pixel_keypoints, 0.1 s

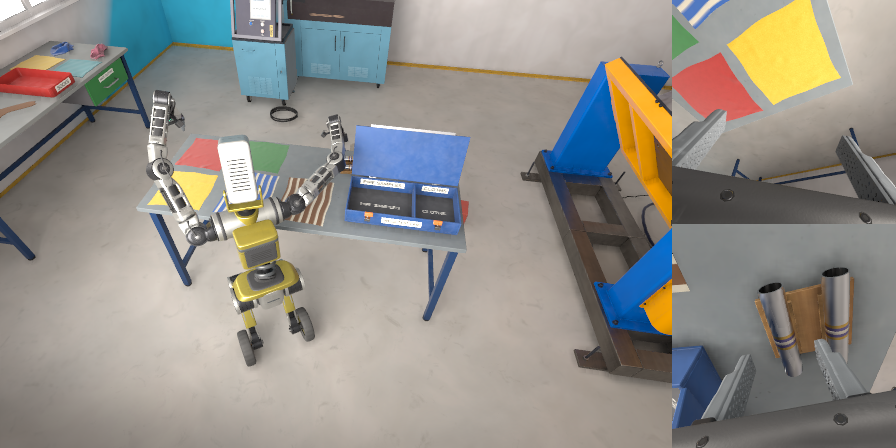R 44 -402 2105, 25 69 68, 1 -71 70, 60. L -749 -412 1675, -24 45 86, -76 46 -45, 110. Base. Camera 1386, 2 -68 -73

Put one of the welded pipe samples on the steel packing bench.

R504373511509406510508394510 L330335500 B500500500
